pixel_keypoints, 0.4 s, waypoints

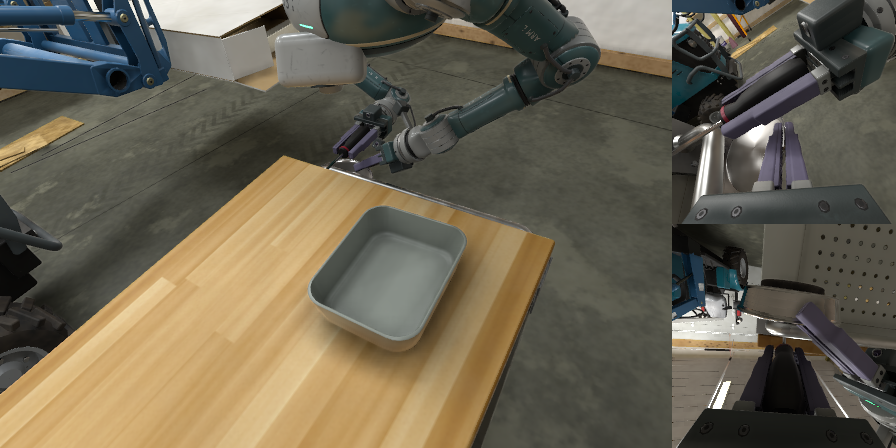R 21 -161 874, -56 63 -54, 82 34 -46, 30. L 58 -133 922, -58 14 80, 76 -24 60, 4. Camera 1395, -14 -71 -69

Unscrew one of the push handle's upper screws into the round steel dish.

R536351498505385481511397514 L561390499527412496521414501
